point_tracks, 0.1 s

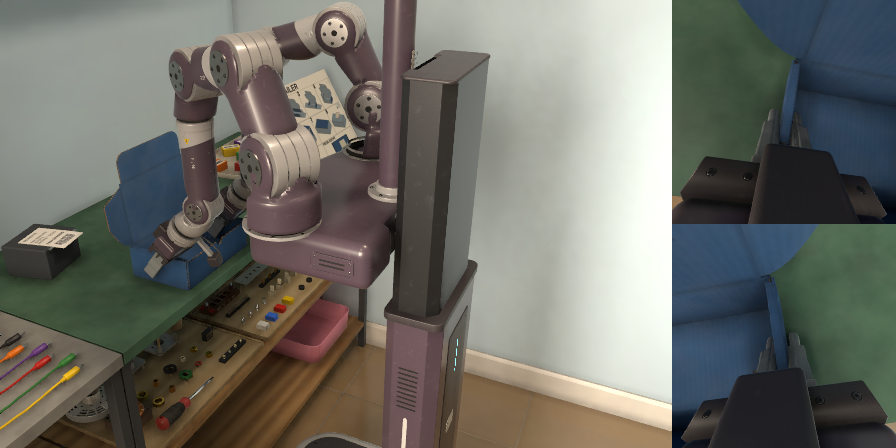R -295 12 1565, -53 58 61, 43 -44 79, 15. L -394 96 1379, -59 59 55, 42 -37 83, 15. Base. Camera 731, 0 -90 -44
0: (237.3, 198.5, 1.492)
1: (211.9, 231.0, 1.551)
2: (220.0, 224.7, 1.579)
10: (179.3, 235.0, 1.313)
11: (159.8, 263.5, 1.394)
12: (149.3, 270.3, 1.365)
base: (0.000, 0.000, 0.000)

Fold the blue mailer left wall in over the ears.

0: (237.7, 201.8, 1.494)
1: (212.2, 233.0, 1.556)
2: (219.8, 227.1, 1.581)
10: (179.4, 233.6, 1.314)
11: (158.5, 263.5, 1.391)
12: (150.3, 268.8, 1.368)
